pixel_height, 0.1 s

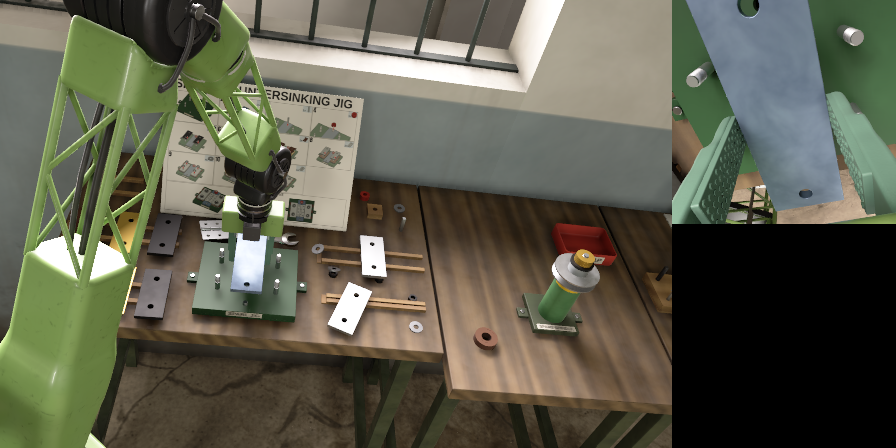R -29 924 862, 0 100 0, 100 0 1, 58. Base. Camera 1003, 11 68 73, 99 -15 0

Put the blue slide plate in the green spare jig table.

R249259073500500500487 B500500500
